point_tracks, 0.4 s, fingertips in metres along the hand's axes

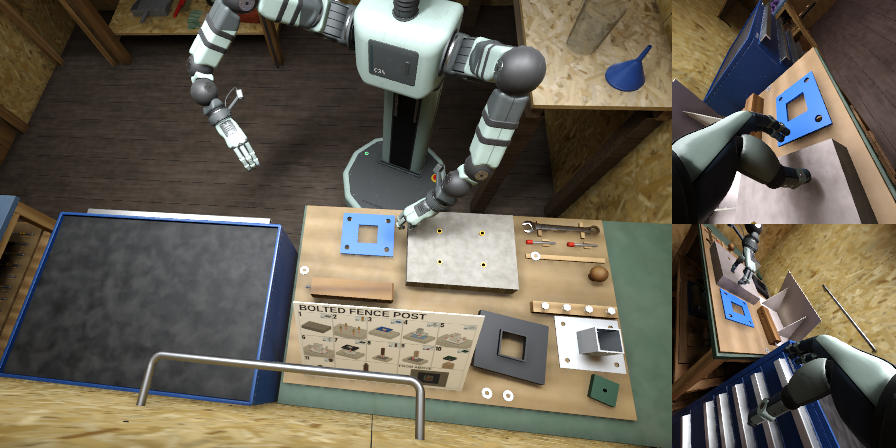R -252 -200 1112, 23 57 79, 51 62 -60, 81, tips 13 -10 103, 18 89 104, 3 90 105, -11 90 102. L 222 -9 1112, 9 38 92, 94 -34 5, 52, tips 13 -7 105, 20 -72 106, 6 -72 105, -8 -34 55. Base. Camera 1136, -9 -38 -92
0: (229.5, 121.9, 1.018)
1: (241.8, 145.5, 1.142)
2: (254.8, 163.2, 1.082)
3 thumb: (0.013, -0.010, 0.103)
4 index: (0.018, 0.089, 0.104)
5 middle: (0.003, 0.090, 0.105)
6 ring: (-0.011, 0.090, 0.102)
10: (415.7, 202.1, 1.001)
11: (423.0, 215.6, 1.114)
12: (400.0, 224.1, 1.110)
13 thumb: (0.013, -0.007, 0.105)
14 index: (0.020, -0.072, 0.106)
15 middle: (0.006, -0.072, 0.105)
16 ring: (-0.008, -0.034, 0.055)
base: (0.000, 0.000, 0.000)

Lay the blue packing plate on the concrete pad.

0: (229.5, 121.9, 1.018)
1: (241.7, 145.5, 1.142)
2: (254.7, 163.2, 1.082)
10: (402.1, 199.9, 1.012)
11: (408.9, 210.8, 1.128)
12: (389.9, 224.9, 1.117)
16 ring: (-0.008, -0.034, 0.056)
